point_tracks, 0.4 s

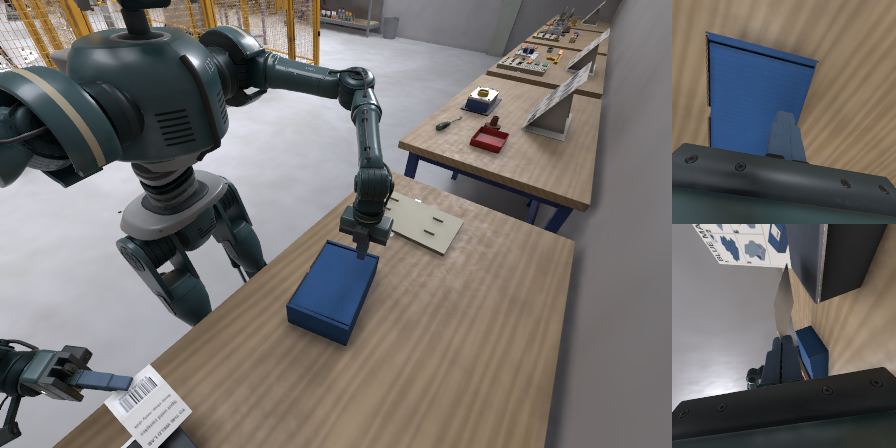R -356 268 511, 98 18 11, -21 66 72, 0. L 63 73 750, -4 73 68, 92 29 -25, 0. Base. Camera 697, 5 -74 -67
0: (44.9, 373.9, 0.498)
1: (120.7, 381.4, 0.504)
2: (124.3, 384.7, 0.518)
10: (366.3, 216.3, 0.669)
11: (364.6, 254.1, 0.748)
12: (356.9, 251.5, 0.753)
base: (0.000, 0.000, 0.000)

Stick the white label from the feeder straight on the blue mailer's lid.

0: (110.4, 341.7, 0.541)
1: (180.9, 344.6, 0.552)
2: (182.7, 348.8, 0.567)
10: (366.3, 216.4, 0.669)
11: (364.6, 254.2, 0.748)
12: (356.8, 251.5, 0.753)
